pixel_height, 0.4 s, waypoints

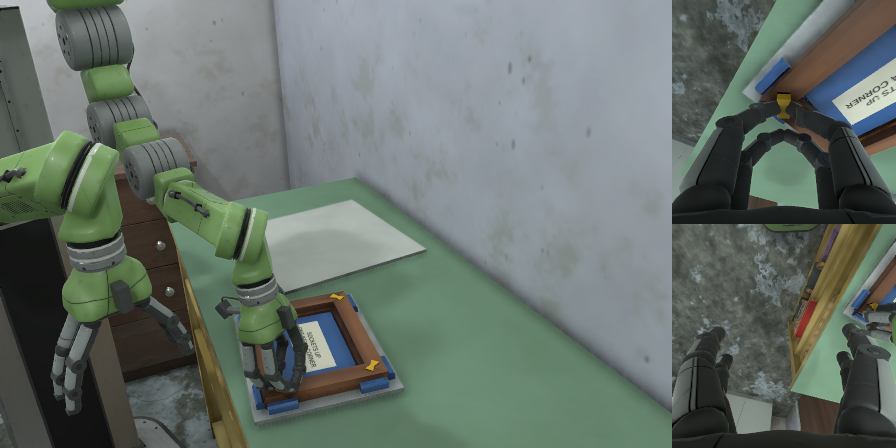R -284 449 582, 0 100 0, 73 0 69, 126, tips 18 -74 147, 18 74 147, -18 74 147, -18 -74 147. L -115 600 725, 15 98 -9, 50 0 86, 1, tips 18 7 146, 18 -9 146, -18 -4 145, -18 5 145. Base. Camera 653, -2 42 91, 100 5 0

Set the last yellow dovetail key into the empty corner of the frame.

R125365205 L282382049500500500499t500471481i500541470m500537471r500464473 B500500500
